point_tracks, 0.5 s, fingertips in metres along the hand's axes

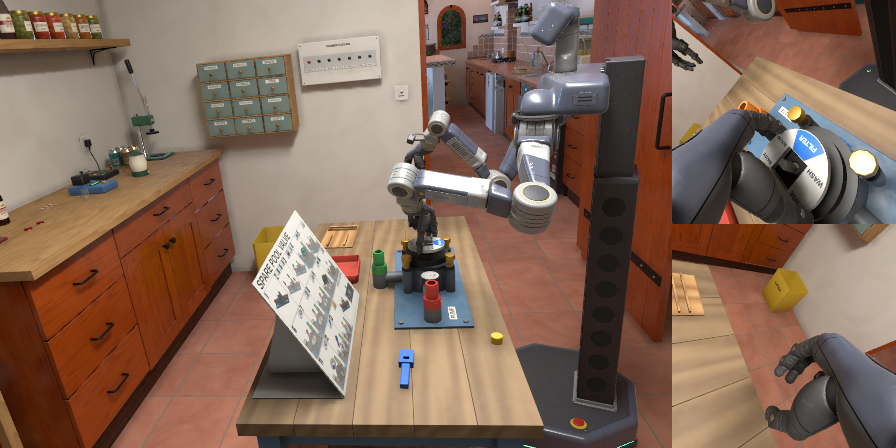R 292 -167 1799, 10 93 34, -54 -24 81, 35, tips 15 22 124, 24 72 126, 6 72 125, -9 40 66, -22 39 60. L 248 49 1356, 10 94 34, -45 35 -82, 93, tips 14 7 124, 24 -101 125, 6 -101 125, -10 -43 56, -22 -41 51. Base. Camera 659, -10 -93 -34
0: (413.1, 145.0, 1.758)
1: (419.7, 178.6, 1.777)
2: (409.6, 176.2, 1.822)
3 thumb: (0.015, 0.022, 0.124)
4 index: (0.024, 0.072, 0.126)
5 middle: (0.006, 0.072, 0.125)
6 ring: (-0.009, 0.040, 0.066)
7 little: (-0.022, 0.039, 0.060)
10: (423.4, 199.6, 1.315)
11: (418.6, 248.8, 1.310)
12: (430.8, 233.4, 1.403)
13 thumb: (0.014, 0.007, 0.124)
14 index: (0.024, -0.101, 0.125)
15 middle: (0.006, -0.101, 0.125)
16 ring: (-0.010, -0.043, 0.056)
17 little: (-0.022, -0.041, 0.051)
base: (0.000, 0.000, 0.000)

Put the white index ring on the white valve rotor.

0: (413.1, 145.1, 1.758)
1: (419.6, 178.7, 1.777)
2: (409.6, 176.2, 1.821)
6 ring: (-0.010, 0.040, 0.066)
7 little: (-0.021, 0.039, 0.060)
10: (424.2, 204.4, 1.322)
11: (420.2, 252.4, 1.322)
12: (430.7, 238.8, 1.403)
13 thumb: (0.016, -0.014, 0.127)
14 index: (0.023, -0.090, 0.127)
15 middle: (0.006, -0.094, 0.126)
16 ring: (-0.010, -0.043, 0.055)
17 little: (-0.021, -0.041, 0.051)
